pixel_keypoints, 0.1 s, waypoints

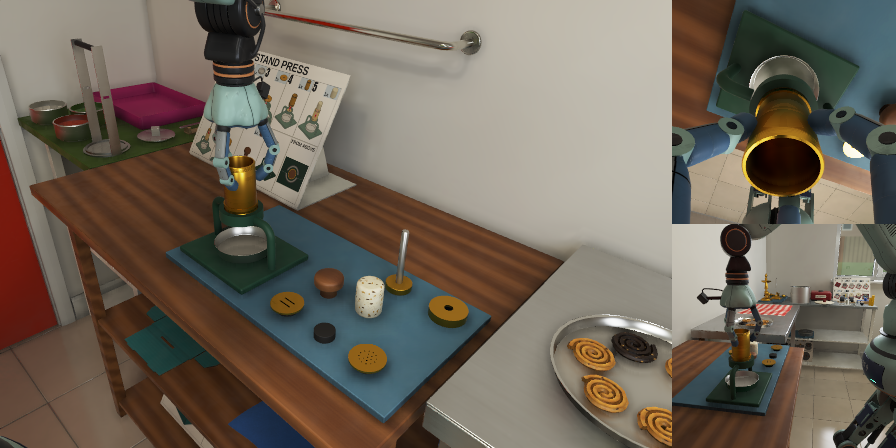R -157 -82 811, -5 87 50, 65 40 -64, 47, tips 0 -32 146, 28 12 146, -25 20 146. Base. Camera 1312, 4 -87 -50

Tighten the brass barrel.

R399314499399415498407433501t500511496i482499495m508481494 B500501500
